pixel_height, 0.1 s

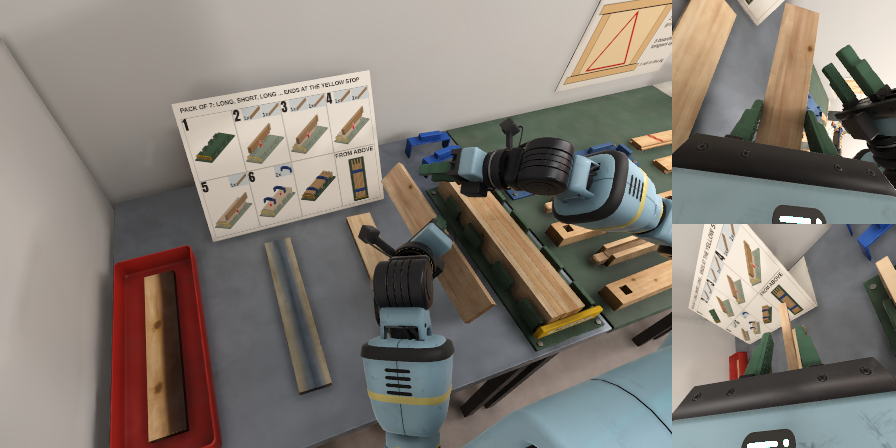R 192 511 550, -64 56 53, 75 62 26, 32. L 176 561 439, 37 47 80, 58 -79 20, 57. Base. Camera 699, 1 77 64, 100 -1 0

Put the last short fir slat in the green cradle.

R421180169500500500500 L426233139500500500490 B500500500
